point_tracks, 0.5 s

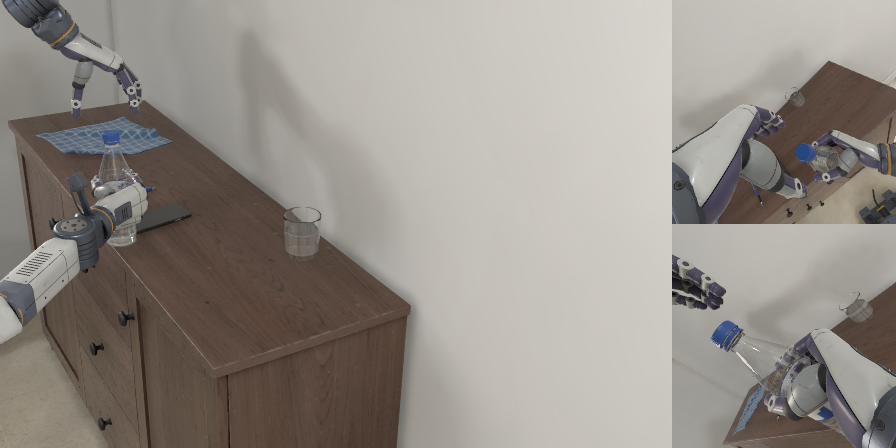R -413 -87 1644, -38 -45 81, 93 -18 33, 29, tips 17 11 123, 21 63 128, 2 48 126, -12 51 121, -27 67 109. L -415 -208 1562, -3 90 44, -93 14 -34, 88, tips 15 5 125, 21 -98 125, 4 -98 125, -13 -98 122, -28 -96 106. Camera 882, 3 -90 -44
0: (128.7, 204.6, 1.547)
1: (103.8, 179.2, 1.636)
2: (130.1, 174.9, 1.653)
3: (0.017, 0.011, 0.123)
4: (0.021, 0.063, 0.128)
5: (0.002, 0.048, 0.126)
6: (-0.012, 0.051, 0.121)
7: (-0.027, 0.067, 0.109)
10: (98.5, 41.5, 1.509)
11: (73.5, 110.1, 1.544)
12: (134.8, 104.7, 1.580)
13: (0.015, 0.005, 0.125)
14: (0.021, -0.098, 0.125)
15: (0.004, -0.098, 0.125)
16: (-0.013, -0.098, 0.122)
17: (-0.028, -0.096, 0.106)

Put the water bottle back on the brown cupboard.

0: (148.6, 227.4, 1.476)
1: (147.4, 195.2, 1.580)
2: (166.3, 194.4, 1.581)
3: (0.021, 0.047, 0.117)
4: (0.019, 0.026, 0.113)
5: (0.004, 0.041, 0.123)
6: (-0.012, 0.050, 0.120)
10: (95.6, 15.1, 1.488)
11: (68.0, 85.5, 1.522)
12: (134.8, 80.2, 1.561)
13: (0.015, 0.011, 0.124)
14: (0.021, -0.105, 0.125)
15: (0.004, -0.105, 0.125)
16: (-0.013, -0.106, 0.122)
17: (-0.028, -0.103, 0.103)
